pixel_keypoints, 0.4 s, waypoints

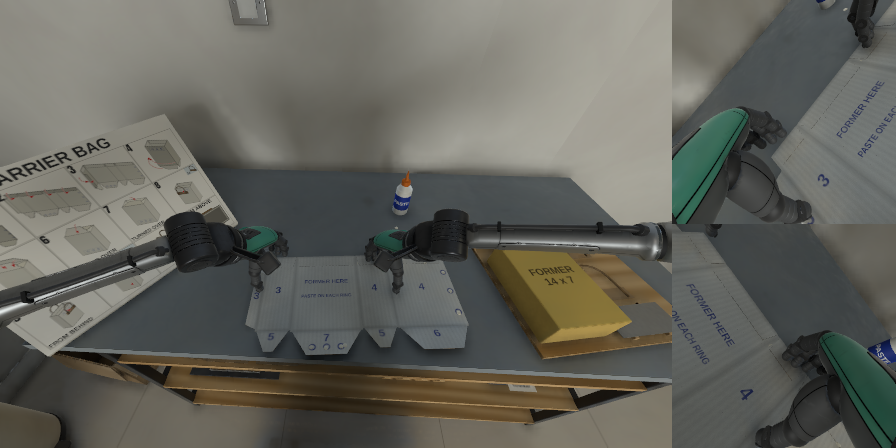R 104 105 568, -2 75 66, -45 -60 67, 84, tips 15 -3 124, 21 96 125, 4 96 125, -13 97 121, -27 96 107. L -138 93 541, 2 70 71, -34 67 -65, 80, tips 15 0 124, 22 -94 125, 4 -95 125, -12 -95 121, -27 -96 107. Base. Head 0 34. Camera 493, 0 -71 -70

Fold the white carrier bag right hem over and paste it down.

R553512510560599501532546510t500500500i500499500m500505501r500500500l500501499 L421506503421595498447536506t500500500i500500500m500500500r500500500l500500500
